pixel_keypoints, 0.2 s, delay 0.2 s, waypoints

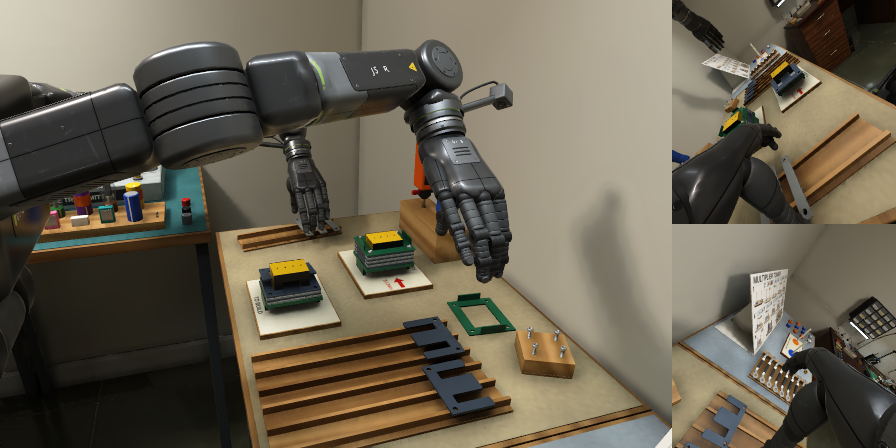R 161 33 616, 2 94 34, 30 32 -90, 96, tips 16 -24 117, 21 94 125, 4 98 125, -13 117 116, -28 112 97. L -79 -10 1173, 3 93 36, -31 -33 89, 96, tips 15 20 119, 21 -113 120, 4 -98 125, -13 -114 118, -28 -111 98. Base. Camera 529, 0 -91 -42

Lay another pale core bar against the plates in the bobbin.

R639392498608515498661569499i500500500r500500500l500502499 L462430508t500500500i500500500m500500500r500500500l500500500 B500500500
